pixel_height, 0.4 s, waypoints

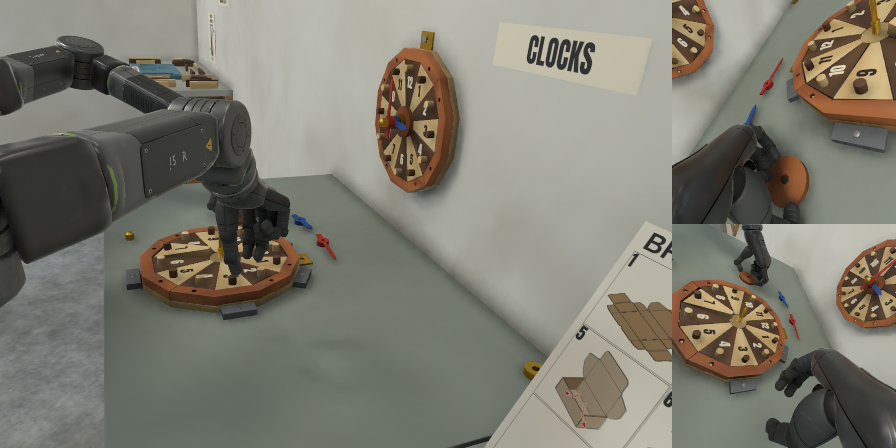R -104 333 651, 0 100 0, 31 0 95, 33, tips 15 23 124, 23 71 126, 6 71 125, -10 40 66, -21 39 60. L -192 452 1064, -1 100 0, -95 -1 32, 34, tips 15 -13 110, 15 -81 111, 6 -43 75, -9 -41 66, -22 -40 59. Base. Camera 455, 2 39 92, 100 -5 0

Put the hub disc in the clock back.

R243257123500500500501t500500500m500501501r500499500l501500500 L233219000500500500483t500495501i500504500m500500497r500500498l501500498 B500500500
